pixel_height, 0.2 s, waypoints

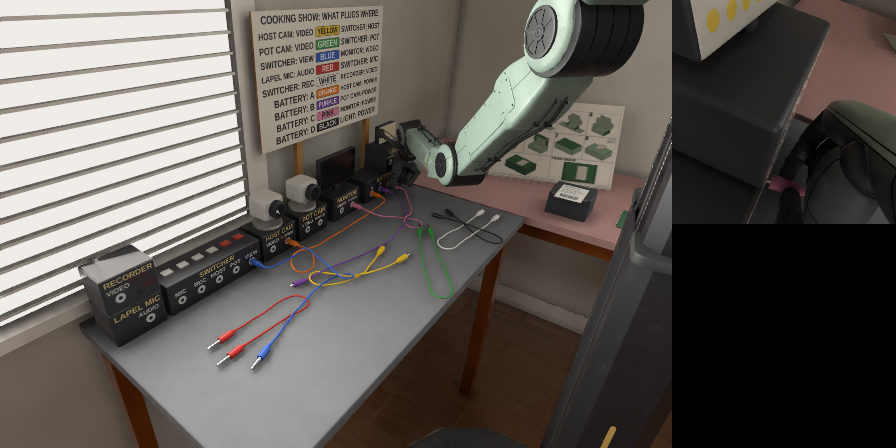R 203 614 1375, -37 93 5, 61 21 76, 0, tips 15 43 128, 24 67 132, 8 55 75, -14 52 67. Base. Camera 635, 0 48 88, 100 -1 0

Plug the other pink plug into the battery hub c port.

R389186023500499500500t510522488i505478485m500500500r500500500 B500500500
